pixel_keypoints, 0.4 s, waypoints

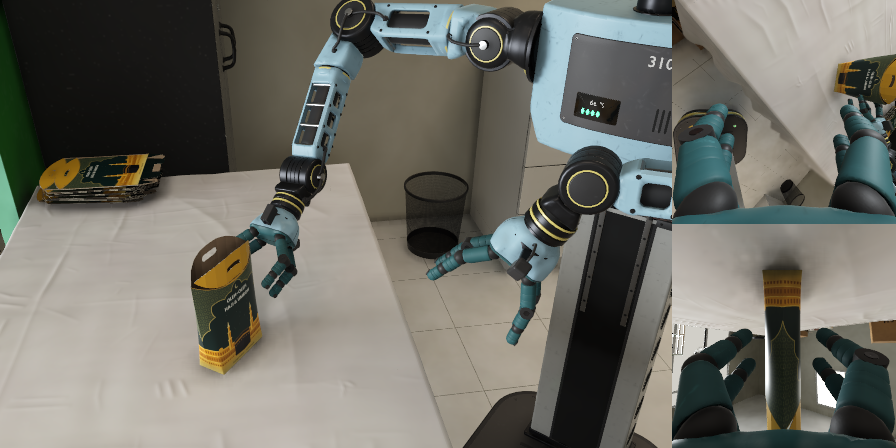R -146 95 1158, -39 84 -37, 88 23 -42, 65, tips 19 -40 131, 19 41 131, -19 41 131, -19 -41 131. L 191 98 900, -47 68 56, -77 -63 11, 112, tips 19 66 131, 19 -66 131, -19 -66 131, -19 66 131. Camera 771, -2 -86 -51

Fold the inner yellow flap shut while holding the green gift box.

R435521489388602486421619491t500508500i500492500m500492500r500508500 L697519500r500500500
